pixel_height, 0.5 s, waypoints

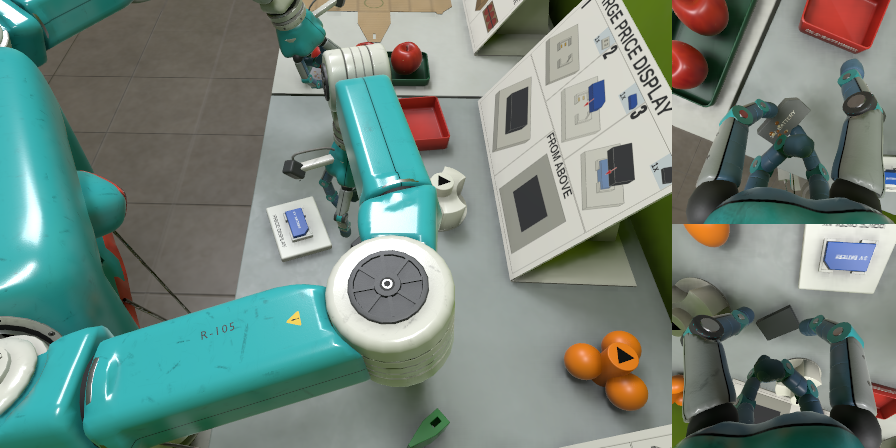R 27 559 439, 4 100 -8, 41 6 91, 16, tips 0 -47 123, 29 0 123, 0 -17 79, -30 0 123. L -31 553 743, 37 92 10, 88 -31 -36, 43, tips 0 74 123, 18 0 124, 0 17 79, -18 0 124. Camera 667, -1 81 59, 100 1 0

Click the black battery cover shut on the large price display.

R376228065510533504499t500500501i500500500m500500500r500500500 L321073114t500499500i481500490m500500500r519500490
